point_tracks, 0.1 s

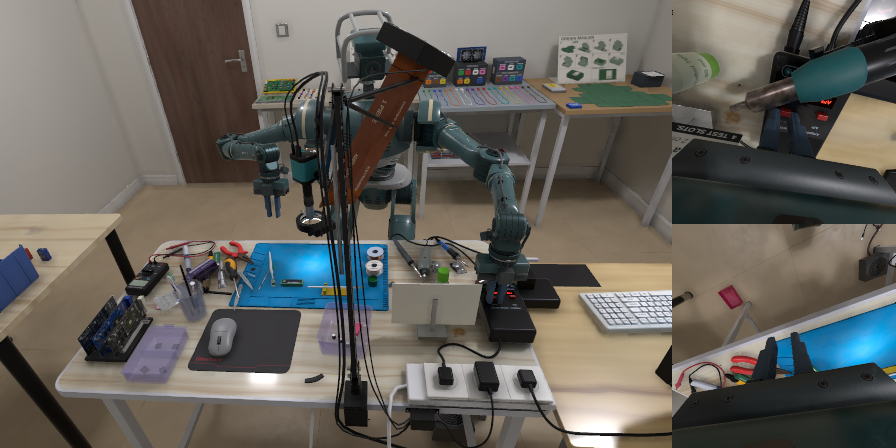R -214 -36 1335, 3 93 38, 97 7 -23, 20. L 398 185 972, 5 86 50, 99 0 -10, 13. Base. Camera 771, -6 -84 -54
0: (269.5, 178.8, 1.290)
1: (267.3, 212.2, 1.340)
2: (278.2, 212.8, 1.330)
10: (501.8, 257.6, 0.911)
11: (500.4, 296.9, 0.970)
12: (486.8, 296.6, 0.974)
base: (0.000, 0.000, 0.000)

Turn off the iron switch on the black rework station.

0: (269.6, 178.8, 1.289)
1: (267.4, 212.2, 1.339)
2: (278.2, 212.9, 1.330)
10: (501.6, 259.1, 0.919)
11: (497.0, 296.4, 0.983)
12: (488.8, 296.2, 0.985)
